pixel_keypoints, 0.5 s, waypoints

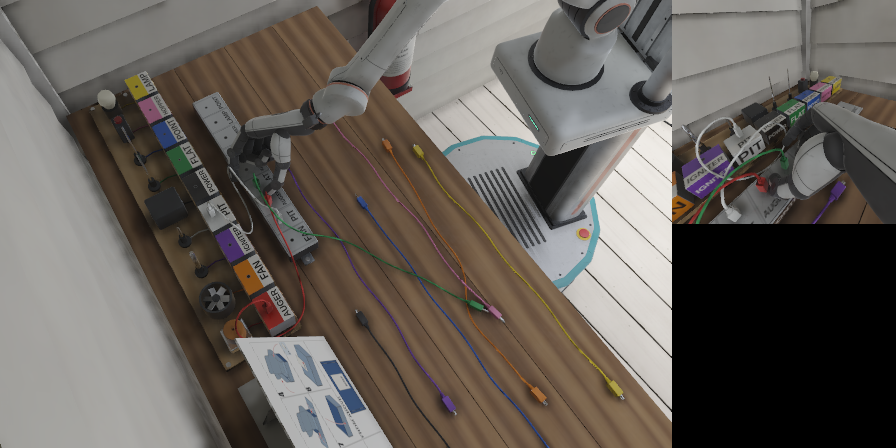R -181 -92 1251, -31 86 41, -88 -42 22, 36, tips 20 29 175, 21 111 177, 9 61 100, -14 58 90, -31 56 80. Base. Camera 1119, 0 -46 -89

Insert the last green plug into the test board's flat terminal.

R444334473444422472416403475t501490502i499503501m500501506r500499504l500500503 B500501501
